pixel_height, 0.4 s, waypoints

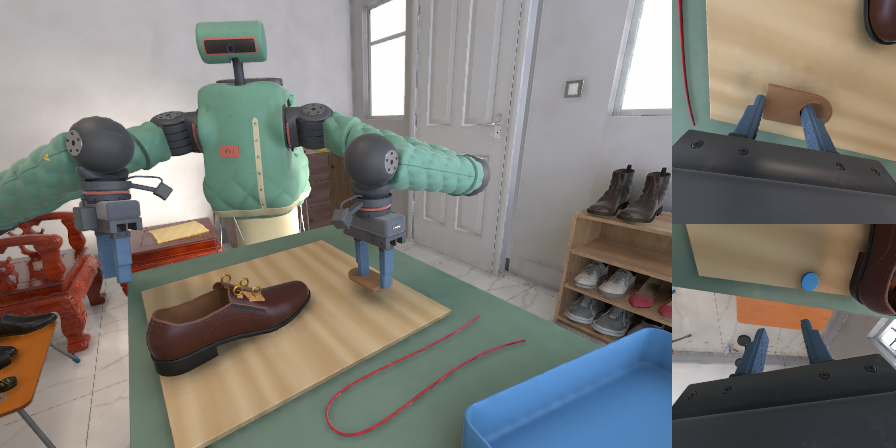R -378 237 500, -2 98 -19, 83 -9 -55, 43. L 56 288 546, 1 100 -1, -60 2 80, 48. Base. Camera 344, -2 32 95, 100 5 0

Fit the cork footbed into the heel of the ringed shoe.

R127278093516515488500 L337259103497449497496 B500500500
